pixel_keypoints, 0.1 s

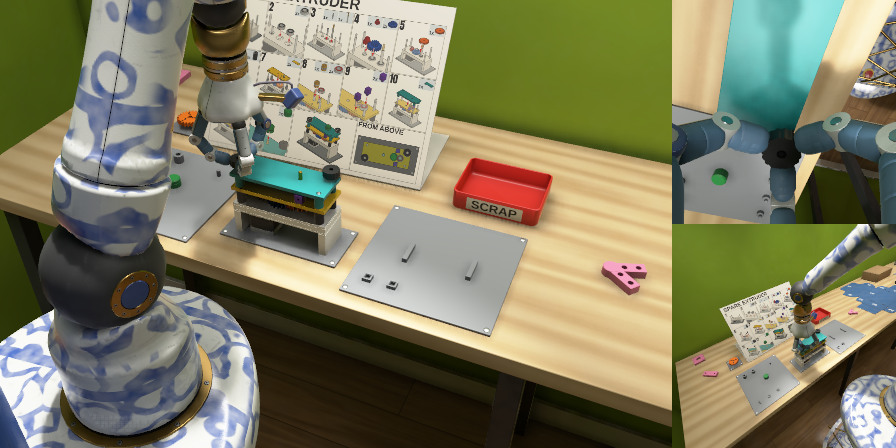R -144 -87 1044, 2 79 62, -62 49 -61, 20, tips 0 -19 132, 15 8 132, -15 8 131. Base. Camera 694, -1 -79 -62

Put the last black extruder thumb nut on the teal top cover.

R393305502408409498396420507t500504498i492496496m508496495 B500500500
